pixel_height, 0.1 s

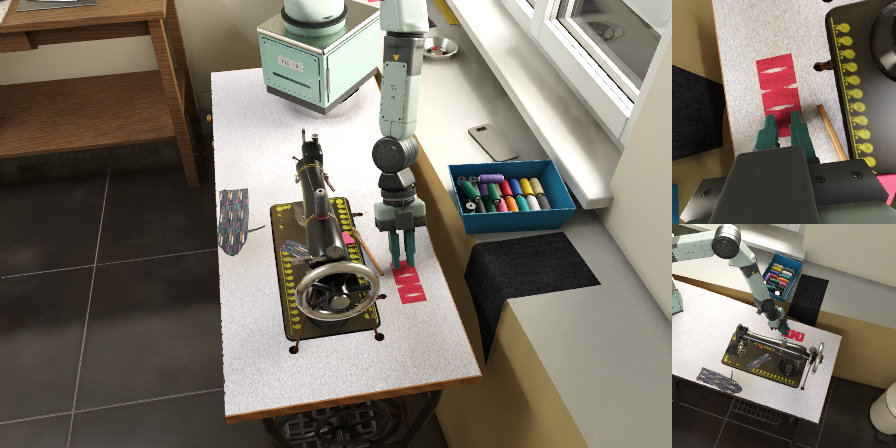R 125 928 807, 8 86 -50, -99 0 -17, 19. Camera 947, -1 71 70, 100 1 0

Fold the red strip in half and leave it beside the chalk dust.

R402260016500500500497
